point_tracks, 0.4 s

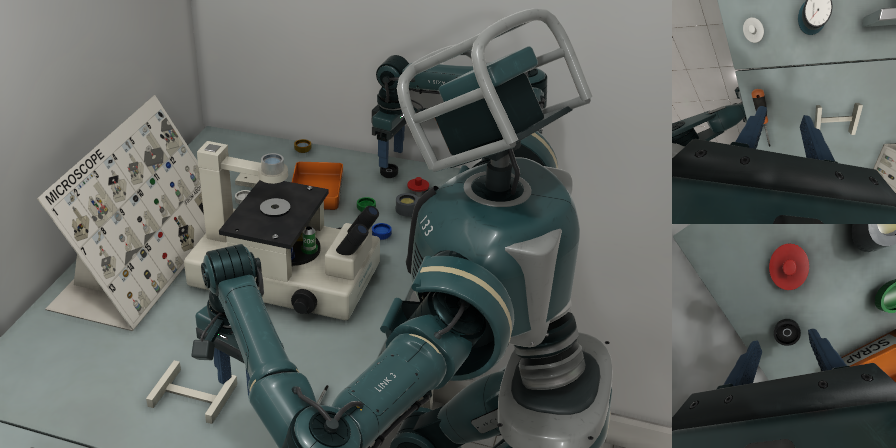R 127 -160 2192, 1 82 57, -49 50 -71, 66. L -143 234 1404, 1 82 57, -80 -33 50, 48. Base. Camera 1161, -1 -82 -56
0: (391.4, 107.4, 2.123)
1: (398.2, 145.3, 2.223)
2: (381.6, 162.2, 2.161)
10: (232.8, 318.8, 1.336)
11: (221.3, 371.6, 1.421)
12: (255.9, 390.9, 1.387)
base: (0.000, 0.000, 0.000)

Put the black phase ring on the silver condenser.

0: (390.7, 109.6, 2.125)
1: (397.6, 147.4, 2.225)
2: (381.0, 164.3, 2.163)
